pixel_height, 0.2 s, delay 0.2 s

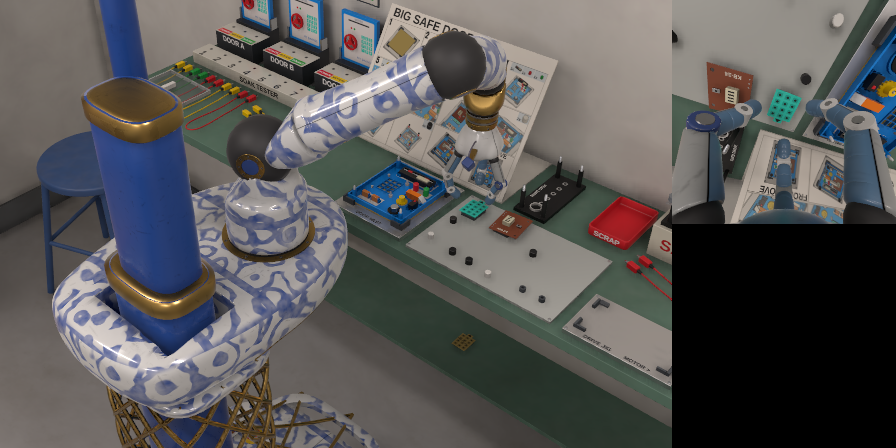R 255 1001 1399, 0 100 0, -63 0 78, 58, tips 0 -37 147, 32 18 147, -32 18 147. Base. Camera 1061, -1 61 79, 100 2 0

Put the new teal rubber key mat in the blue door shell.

R474186065501578500501t500499500i500500500m500500500
